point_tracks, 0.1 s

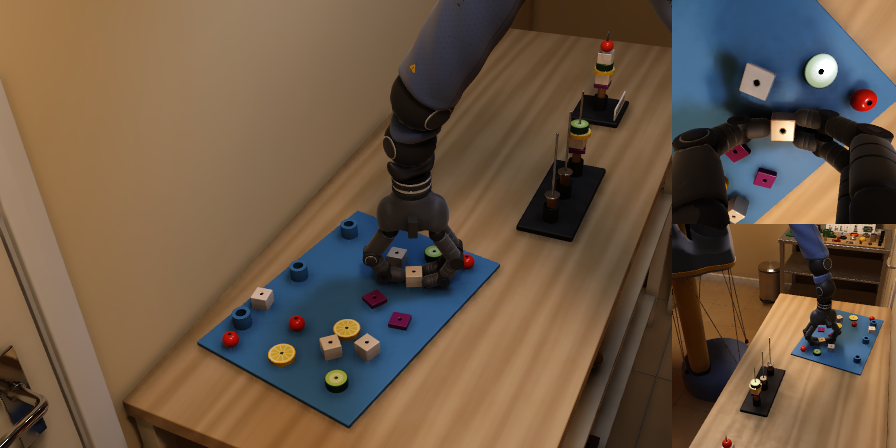R 130 92 1374, 8 81 58, 99 -3 -10, 24, tips 0 -25 159, 15 21 160, -15 21 160. Base. Camera 897, -8 -81 -58
0: (411.9, 219.4, 1.304)
1: (400.5, 279.0, 1.376)
2: (427.4, 278.5, 1.371)
3: (0.000, -0.025, 0.159)
4: (0.015, 0.021, 0.160)
5: (-0.015, 0.021, 0.160)
base: (0.000, 0.000, 0.000)

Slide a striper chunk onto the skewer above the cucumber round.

0: (411.8, 218.0, 1.303)
1: (404.9, 277.6, 1.374)
2: (422.8, 277.3, 1.371)
3: (0.000, -0.023, 0.158)
4: (0.015, 0.019, 0.159)
5: (-0.015, 0.019, 0.159)
